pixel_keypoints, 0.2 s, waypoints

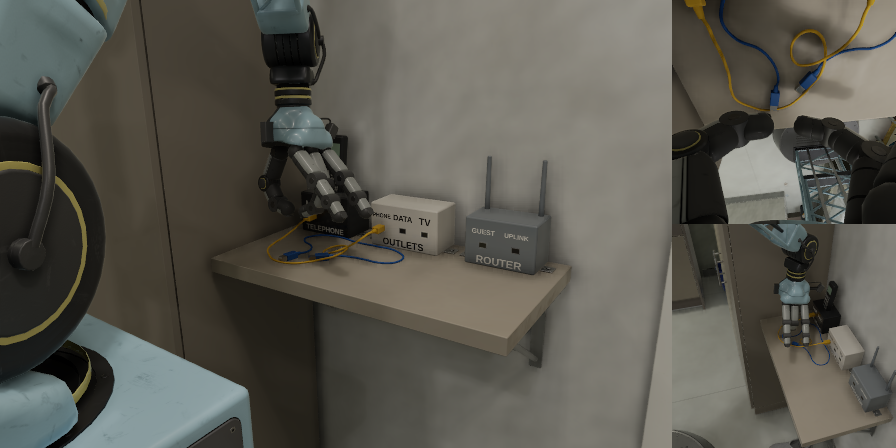R -65 -15 933, 2 99 14, 72 8 -68, 19, tips 0 -22 158, 30 125 157, 0 20 160, -30 125 156. Camera 329, -3 -96 -29

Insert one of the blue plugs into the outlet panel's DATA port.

R455378502450486499465487504t500500500i500500500m500501500r500501500
